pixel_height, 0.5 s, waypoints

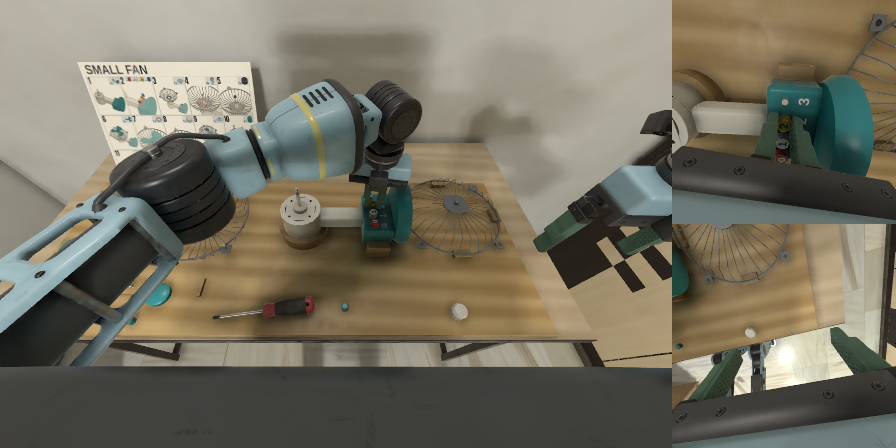R 351 289 171, 0 100 1, 100 0 -3, 110. L 83 410 352, 0 100 0, 99 0 -17, 16. Base. Head 0 55. Camera 514, 0 82 58, 100 0 0

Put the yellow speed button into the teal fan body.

R587243225 L372201104500500500512 B500500500
